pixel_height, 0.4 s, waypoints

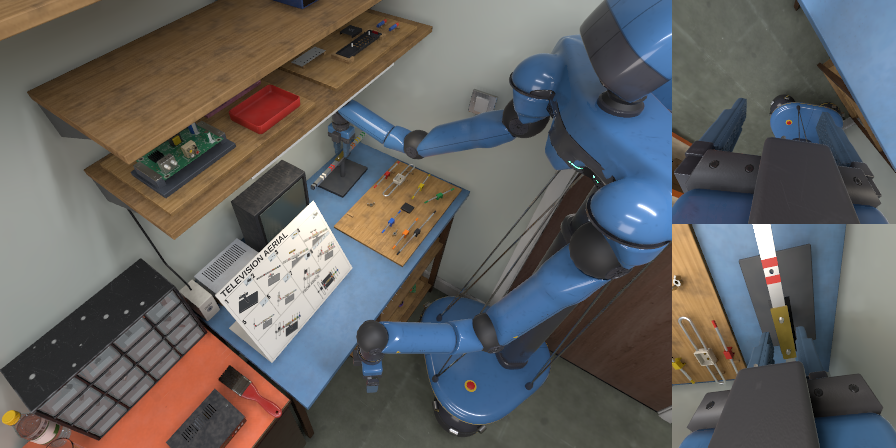R -21 1047 1230, 0 100 0, -83 0 55, 32. L 46 1120 384, 0 100 0, -4 0 100, 94. Base. Camera 1196, -3 77 63, 100 4 0

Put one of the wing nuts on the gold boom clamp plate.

R349153165503522507496 L369369076 B500500500
